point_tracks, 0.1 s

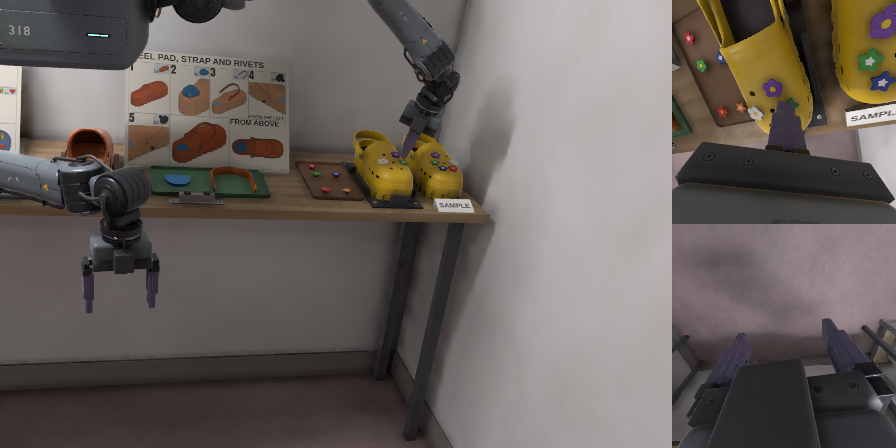R -377 134 1249, -14 91 40, -92 4 -40, 94. L 176 -185 1806, -36 77 53, 89 45 -4, 0. Base. Camera 657, 14 -91 -40
0: (120.4, 238.3, 1.201)
1: (152.5, 297.3, 1.271)
2: (84.9, 302.7, 1.226)
10: (424.6, 109.5, 1.742)
11: (408.0, 151.7, 1.806)
12: (400.9, 148.2, 1.807)
base: (0.000, 0.000, 0.000)

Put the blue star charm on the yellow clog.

0: (120.5, 238.5, 1.201)
1: (152.6, 297.5, 1.272)
2: (85.0, 302.9, 1.226)
10: (412.2, 98.6, 1.748)
11: (403.4, 144.8, 1.807)
12: (385.3, 136.2, 1.813)
